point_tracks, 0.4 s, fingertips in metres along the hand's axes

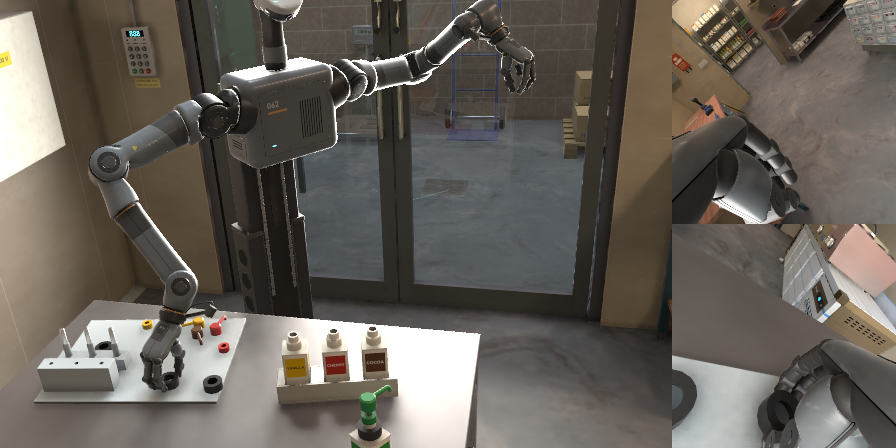R -393 365 1631, 7 90 43, -55 39 -73, 36, tips 16 19 123, 26 72 125, 6 71 124, -13 40 63. L 499 -377 1919, 7 90 44, -87 -16 46, 5, tips 17 -36 124, 24 -57 125, 6 -57 125, -13 -40 67. Base. Camera 1906, -7 -90 -43
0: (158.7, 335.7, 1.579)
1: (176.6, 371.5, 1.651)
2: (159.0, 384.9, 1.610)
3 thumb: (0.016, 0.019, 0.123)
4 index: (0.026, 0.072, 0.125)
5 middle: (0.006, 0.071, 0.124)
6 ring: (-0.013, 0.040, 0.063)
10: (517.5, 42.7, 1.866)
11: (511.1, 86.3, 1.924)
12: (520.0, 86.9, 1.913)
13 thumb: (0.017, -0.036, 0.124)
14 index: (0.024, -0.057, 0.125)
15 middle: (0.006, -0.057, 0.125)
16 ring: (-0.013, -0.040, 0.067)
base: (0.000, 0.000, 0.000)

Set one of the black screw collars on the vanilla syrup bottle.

0: (176.3, 320.2, 1.550)
1: (190.4, 358.1, 1.620)
2: (180.5, 369.0, 1.586)
3 thumb: (0.019, 0.042, 0.118)
4 index: (0.025, 0.059, 0.122)
5 middle: (0.006, 0.059, 0.120)
6 ring: (-0.013, 0.041, 0.058)
10: (517.6, 42.7, 1.866)
11: (511.2, 86.3, 1.925)
12: (520.1, 86.9, 1.913)
15 middle: (0.006, -0.058, 0.125)
16 ring: (-0.013, -0.041, 0.067)
